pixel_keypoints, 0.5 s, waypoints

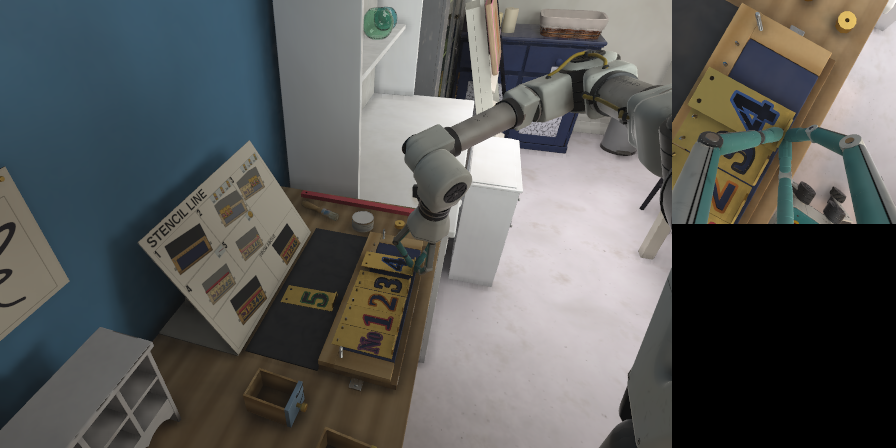R 184 95 964, -2 60 80, 95 27 -17, 0, tips 0 -7 199, 4 4 199, -4 4 199. Base. Camera 716, -2 -80 -60

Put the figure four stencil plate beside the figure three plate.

R586520504569559506583566503t500517493i481488490m519487490 B500500500
